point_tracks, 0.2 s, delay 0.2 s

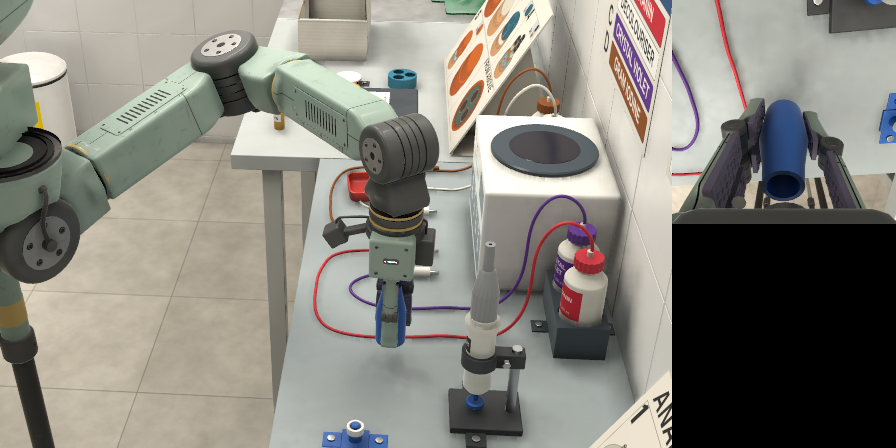R 69 123 1229, 0 85 53, -16 53 -83, 36. Base. Camera 824, 0 -85 -53
0: (393.9, 241.2, 1.164)
1: (393.0, 308.1, 1.252)
2: (388.0, 335.3, 1.205)
base: (0.000, 0.000, 0.000)

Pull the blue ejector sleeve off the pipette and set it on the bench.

0: (392.2, 268.9, 1.186)
1: (391.1, 336.2, 1.267)
2: (387.5, 356.9, 1.232)
